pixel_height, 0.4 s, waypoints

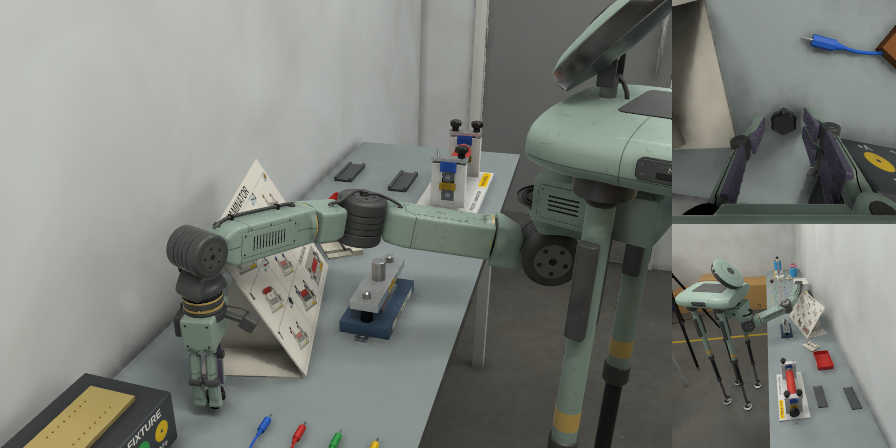R -220 692 913, 0 100 0, -14 0 -99, 48. Base. Camera 735, -1 41 91, 100 3 0

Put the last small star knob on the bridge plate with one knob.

R213386037499500501500 B500501500
